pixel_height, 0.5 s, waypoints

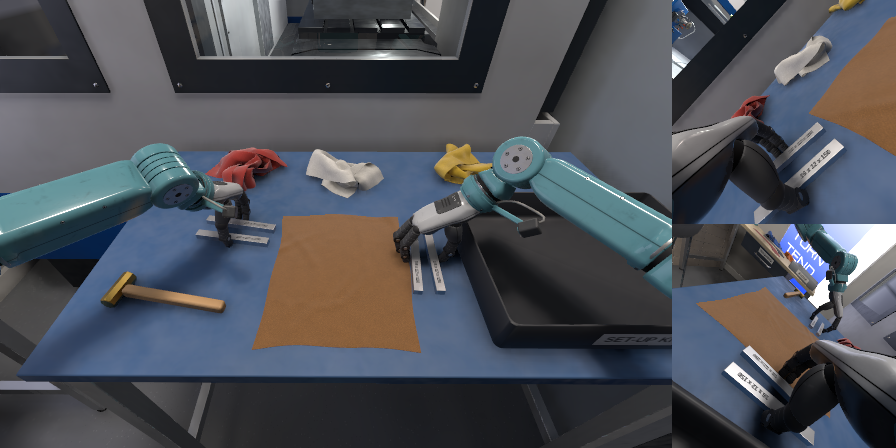R 166 442 389, -2 100 0, -100 -2 7, 52, tips 15 13 125, 21 80 125, 4 81 126. L -205 442 463, -1 100 0, -17 0 -98, 59, tips 15 -10 125, 21 -83 125, 4 -84 125. Base. Head 0 43. Camera 457, 0 68 73, 100 0 0

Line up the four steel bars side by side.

R424254016500500500493t500500500i500498500m500489500 L235227016500500500489t500491500i500508500m500505500 B500500500 E500500
